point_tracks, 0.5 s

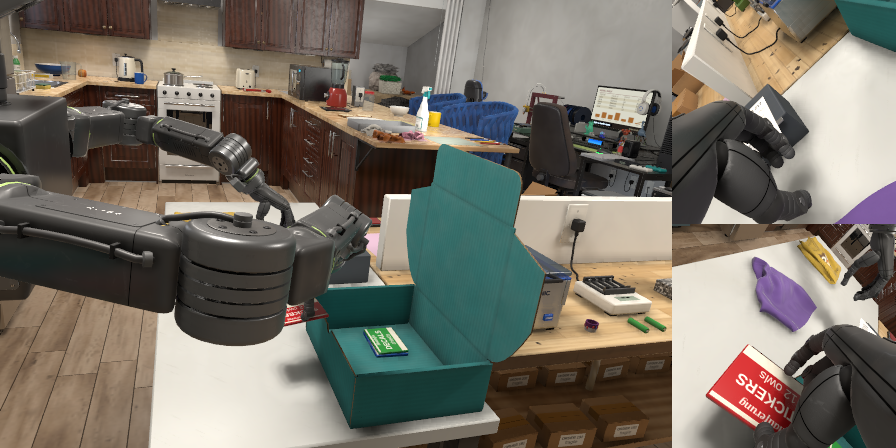R -61 140 837, -9 95 31, -40 -32 86, 32, tips 14 10 99, 13 71 100, 5 38 53, -9 36 47, -18 35 42. L -139 21 1144, -7 95 32, -96 2 -29, 30, tips 13 -18 104, 18 -61 106, 4 -61 105, -11 -61 102, -23 -63 91. Base. Camera 1302, 9 -95 -31
0: (303.2, 239.5, 0.800)
1: (303.2, 315.1, 0.815)
2: (292.6, 300.6, 0.859)
3: (0.014, 0.010, 0.099)
4: (0.013, 0.071, 0.100)
5: (0.005, 0.038, 0.053)
6: (-0.009, 0.036, 0.047)
7: (-0.018, 0.035, 0.042)
10: (275.1, 180.8, 1.105)
11: (262.1, 232.8, 1.136)
12: (284.1, 232.2, 1.151)
13: (0.013, -0.018, 0.104)
14: (0.018, -0.061, 0.106)
15: (0.004, -0.061, 0.105)
16: (-0.011, -0.061, 0.102)
17: (-0.023, -0.063, 0.091)
base: (0.000, 0.000, 0.000)

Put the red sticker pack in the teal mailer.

0: (338.8, 233.7, 0.851)
1: (337.2, 304.5, 0.867)
2: (328.0, 292.0, 0.909)
3: (0.014, 0.012, 0.098)
4: (0.013, 0.068, 0.099)
5: (0.005, 0.038, 0.052)
10: (275.1, 180.6, 1.105)
11: (262.2, 232.7, 1.136)
12: (284.1, 232.1, 1.150)
13: (0.013, -0.019, 0.104)
14: (0.018, -0.060, 0.105)
15: (0.003, -0.061, 0.105)
17: (-0.023, -0.064, 0.091)
